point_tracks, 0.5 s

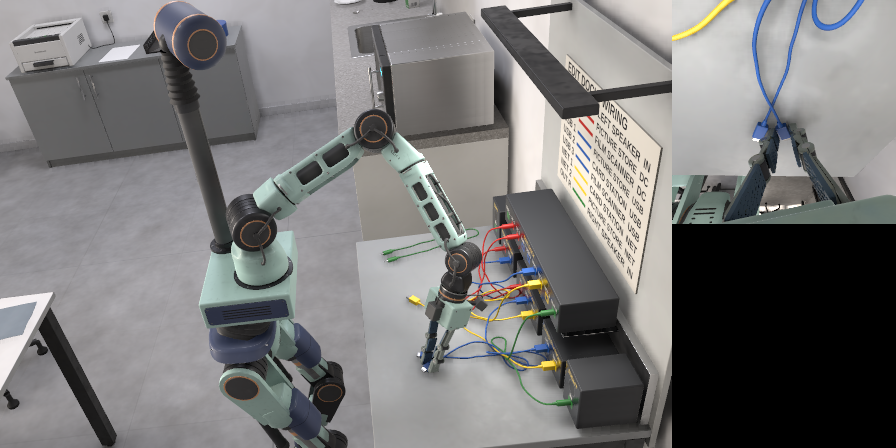R 230 330 1505, -20 90 39, 47 44 -77, 20. Base. Camera 1160, -13 -82 -55
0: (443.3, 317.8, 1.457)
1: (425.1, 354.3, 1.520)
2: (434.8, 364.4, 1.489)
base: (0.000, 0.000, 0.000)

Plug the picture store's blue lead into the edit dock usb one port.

0: (442.3, 310.0, 1.451)
1: (426.7, 349.7, 1.506)
2: (431.7, 354.6, 1.490)
